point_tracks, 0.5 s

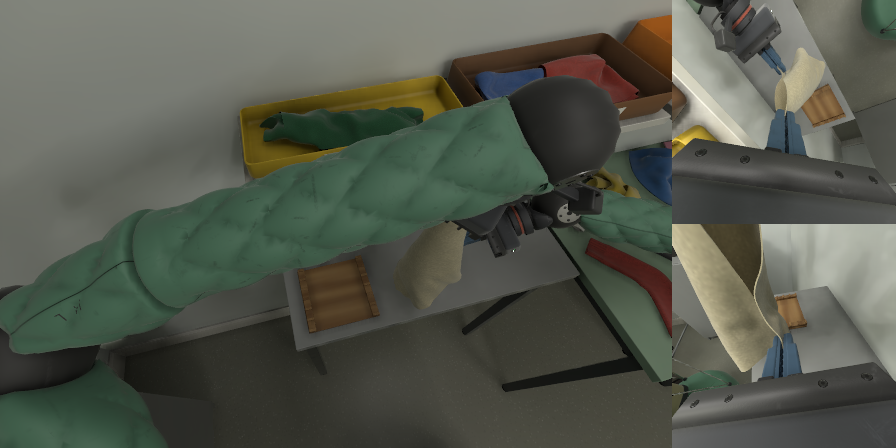R 231 38 654, -86 36 35, -20 -89 42, 2. L 179 -19 454, 4 25 97, -57 80 -18, 2. Base. Camera 748, -3 -52 -85
0: (507.5, 220.7, 0.612)
1: (448.1, 246.3, 0.649)
2: (444.5, 236.7, 0.659)
10: (496.5, 177.7, 0.338)
11: (455.2, 215.9, 0.452)
12: (462.7, 204.0, 0.456)
base: (0.000, 0.000, 0.000)

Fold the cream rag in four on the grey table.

0: (528.5, 218.5, 0.583)
1: (465.9, 246.2, 0.631)
2: (462.4, 237.3, 0.641)
10: (488.2, 180.4, 0.337)
11: (450.8, 215.7, 0.452)
12: (461.8, 207.4, 0.454)
